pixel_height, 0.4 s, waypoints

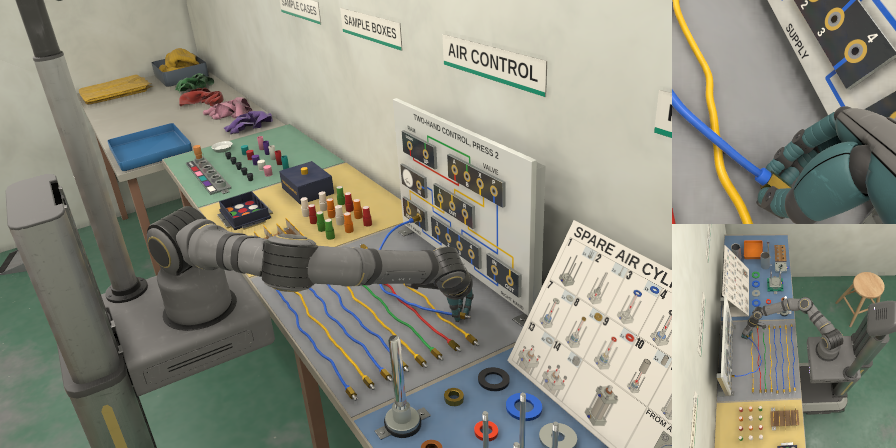R 159 869 1139, -4 100 2, 51 1 86, 10, tips 12 29 104, 18 50 105, 3 52 104. Base. Camera 881, -6 48 88, 99 12 0

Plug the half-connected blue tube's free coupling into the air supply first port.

R458315007499500501490t502519493i499487495m500494499 B500500500
